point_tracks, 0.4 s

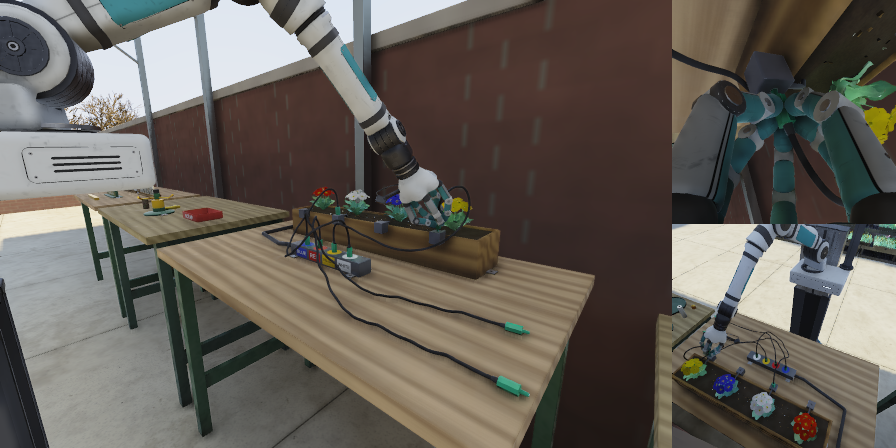R 259 -12 797, 57 74 34, 77 -63 8, 14, tips 0 -15 144, 14 -4 147, 9 12 145, -8 11 145, -12 -3 147. Base. Camera 1119, -3 -97 -22
0: (413.7, 181.2, 0.756)
1: (431.7, 222.5, 0.796)
2: (441.5, 214.3, 0.799)
3: (0.000, -0.015, 0.144)
4: (0.014, -0.004, 0.147)
5: (0.009, 0.012, 0.145)
6: (-0.008, 0.011, 0.145)
7: (-0.012, -0.003, 0.147)
base: (0.000, 0.000, 0.000)

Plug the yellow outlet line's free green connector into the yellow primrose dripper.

0: (412.9, 189.8, 0.761)
1: (432.8, 228.9, 0.801)
2: (438.7, 224.0, 0.803)
3: (0.000, -0.010, 0.141)
4: (-0.016, 0.006, 0.124)
5: (-0.007, 0.000, 0.133)
6: (0.008, -0.003, 0.132)
7: (0.016, 0.008, 0.125)
